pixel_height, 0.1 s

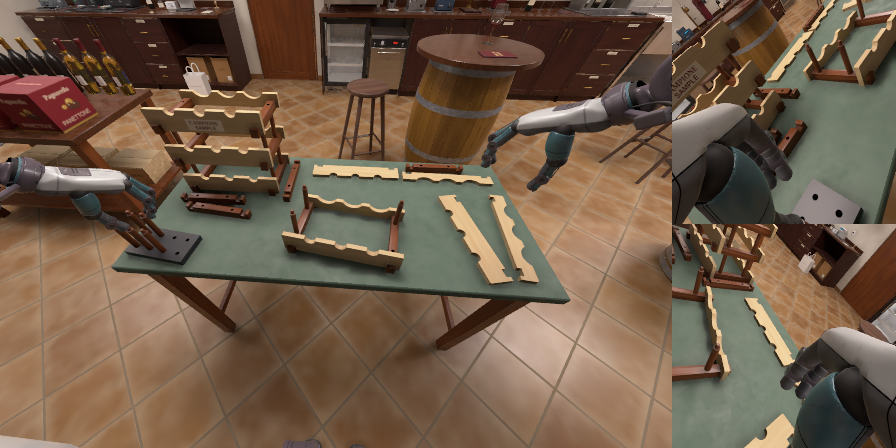R 400 318 426, 0 100 0, -57 -1 82, 84, tips 21 5 153, 30 110 155, 6 110 154. L -499 422 373, 1 100 1, -67 2 -74, 39, tips 21 -28 153, 30 -87 155, 6 -88 154. Base. Head 5 50. Camera 593, 0 77 64, 100 0 0

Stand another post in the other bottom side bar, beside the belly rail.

R510169275500500500501t500500500i500500500m500500500 L133222153499498501501t500500500i500500500m499500501 B500500500 E500500
